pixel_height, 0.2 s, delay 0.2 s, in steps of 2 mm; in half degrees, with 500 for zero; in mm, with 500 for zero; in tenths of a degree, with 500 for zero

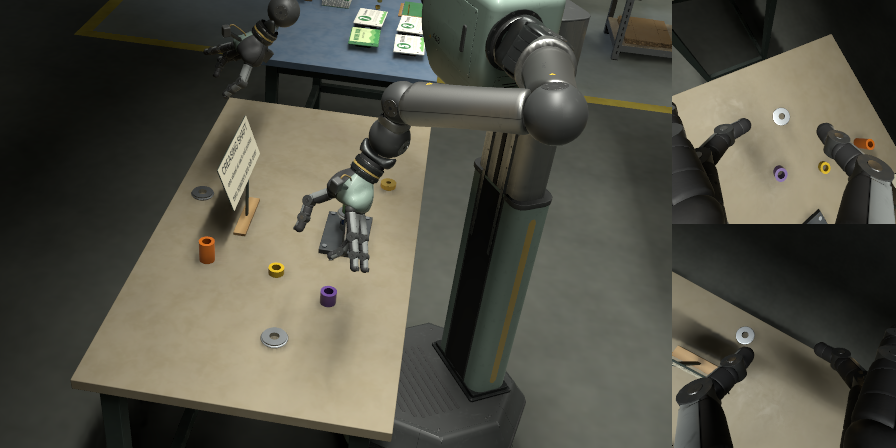R -211 947 1883, -61 79 -10, -38 -18 91, 64, tips 0 -42 145, 23 101 131, 0 40 147, -23 101 131. L 33 951 1269, -51 80 -32, -72 -20 66, 70, tips 0 45 145, 23 -102 129, 0 -43 146, -23 -102 129. Base. Camera 2065, 4 58 81, 100 -7 0

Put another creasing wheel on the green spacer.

R221081558500500500499t500500500i500502498m500500500r500502498 L302261528532459499496t500498500i500500499m500502500r500500499 B500500500
